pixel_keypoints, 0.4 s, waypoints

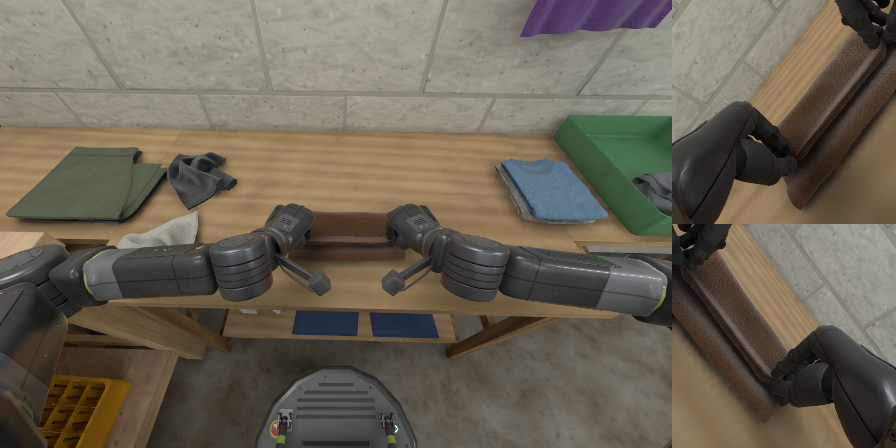R 127 29 538, 0 31 95, -37 -88 29, 0, tips 15 37 125, 22 53 126, 3 52 126, -13 47 122, -28 49 109. L -69 29 538, 0 31 95, -38 88 -29, 0, tips 15 -38 125, 21 -51 126, 5 -50 125, -13 -47 121, -27 -49 110. Base. Head 0 46. Camera 1272, 0 -59 -81

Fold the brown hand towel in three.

R572493495559526496555513496t501513494i498496497m501502498r500508500l499510501 L459493497466526497470514497t502488495i500502498m499496499r499489501l498490501 B500500500 E499500
